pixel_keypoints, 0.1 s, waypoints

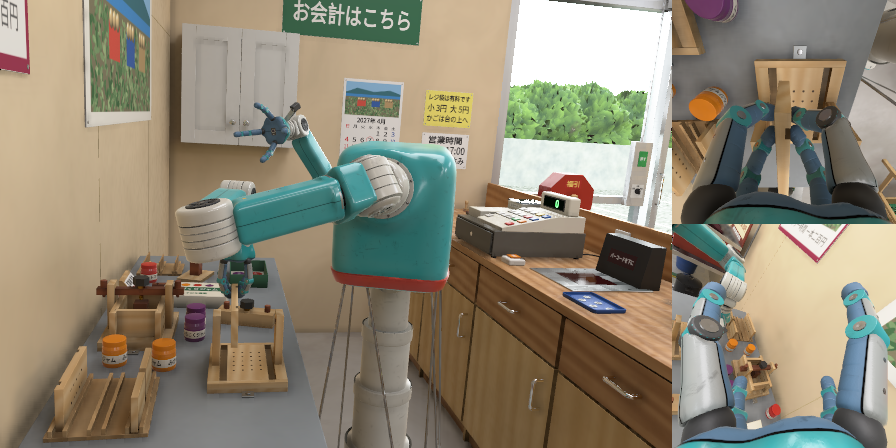R -204 -246 1521, -37 22 -90, -93 0 38, 126, tips 0 -73 123, 72 0 123, 0 72 123, -72 0 123. L -225 150 1252, -6 98 18, 57 -12 81, 16, tips 0 13 123, 16 0 123, 0 -16 123, -14 0 122. Base. Camera 1332, 6 -98 -19

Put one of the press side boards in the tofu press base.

R444358500448361500401365500 L400532502403608498395611507t501479487i467499475m502533475r530499478 B499500500
